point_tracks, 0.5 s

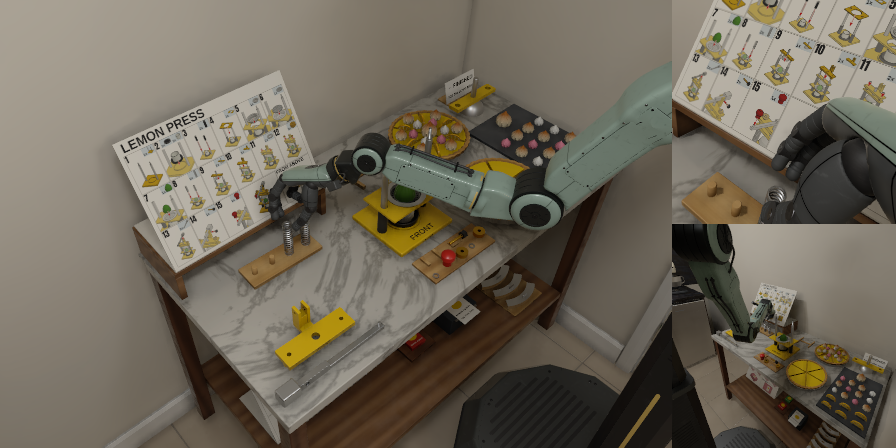R -110 -14 1406, -32 81 48, -80 -51 32, 34, tips 19 30 148, 30 83 150, 8 83 150, -13 48 80. Base. Camera 1116, -1 -70 -71
0: (302.5, 171.8, 1.348)
1: (296.1, 222.8, 1.397)
2: (277.8, 210.9, 1.415)
3: (0.019, 0.030, 0.148)
4: (0.030, 0.083, 0.150)
5: (0.008, 0.083, 0.150)
6: (-0.013, 0.048, 0.080)
base: (0.000, 0.000, 0.000)

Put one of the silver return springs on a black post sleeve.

0: (303.3, 181.5, 1.368)
1: (297.0, 231.4, 1.417)
2: (278.8, 219.5, 1.435)
3: (0.020, 0.030, 0.148)
4: (0.030, 0.082, 0.150)
5: (0.008, 0.084, 0.150)
6: (-0.013, 0.049, 0.080)
